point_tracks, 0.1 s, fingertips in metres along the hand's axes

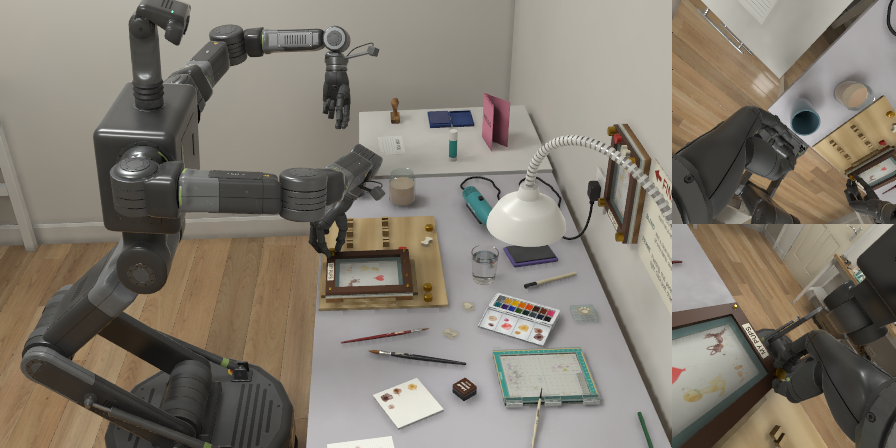R -13 59 1922, 5 85 53, -89 28 -36, 15, tips 15 29 125, 24 58 126, 6 60 125, -10 40 66, -21 39 59. L 11 -282 2190, -9 86 -49, -11 -50 -86, 23, tips 15 -27 124, 24 -66 125, 6 -66 125, -10 -40 66, -21 -39 59. Base. Camera 1117, -5 -85 -53
0: (326.7, 204.7, 1.859)
1: (336.3, 245.8, 1.929)
2: (323.1, 250.0, 1.916)
3 thumb: (0.015, 0.029, 0.125)
4 index: (0.024, 0.058, 0.126)
5 middle: (0.006, 0.060, 0.125)
6 ring: (-0.010, 0.040, 0.066)
7 little: (-0.021, 0.039, 0.059)
10: (342.7, 84.8, 2.250)
11: (338.2, 114.2, 2.172)
12: (339.9, 124.0, 2.209)
13 thumb: (0.015, -0.027, 0.124)
14 index: (0.024, -0.066, 0.125)
15 middle: (0.006, -0.066, 0.125)
16 ring: (-0.010, -0.040, 0.066)
17 little: (-0.021, -0.039, 0.059)
base: (0.000, 0.000, 0.000)

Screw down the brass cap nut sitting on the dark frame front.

0: (327.1, 205.1, 1.859)
1: (333.9, 247.1, 1.926)
2: (326.2, 249.4, 1.920)
3 thumb: (0.016, 0.040, 0.122)
4 index: (0.023, 0.055, 0.124)
5 middle: (0.006, 0.055, 0.124)
6 ring: (-0.010, 0.040, 0.064)
7 little: (-0.021, 0.039, 0.057)
10: (342.9, 84.8, 2.250)
11: (338.3, 114.3, 2.172)
12: (340.0, 124.1, 2.209)
17 little: (-0.022, -0.039, 0.059)
